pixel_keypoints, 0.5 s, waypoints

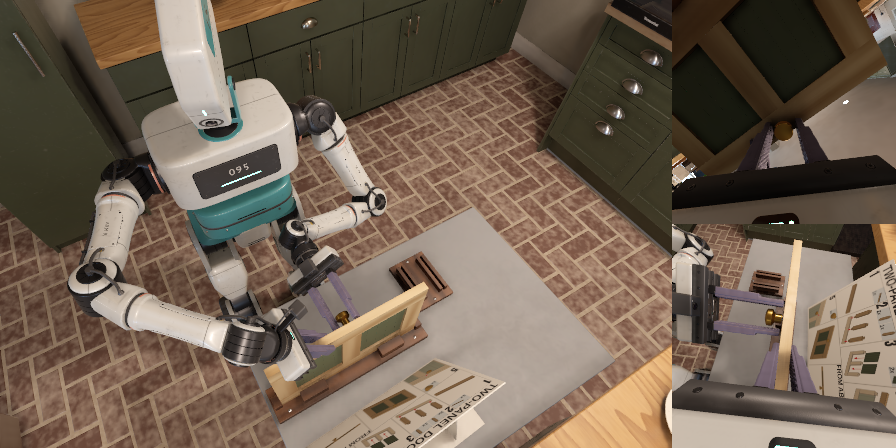R -24 258 926, 49 24 84, 49 72 -49, 19. L 20 214 954, 49 72 -49, 76 -63 -17, 42. Base. Camera 1171, -2 -56 -83

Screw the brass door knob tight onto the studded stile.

R456678502486672497490684507 L482579501511638505504646496 B500500500
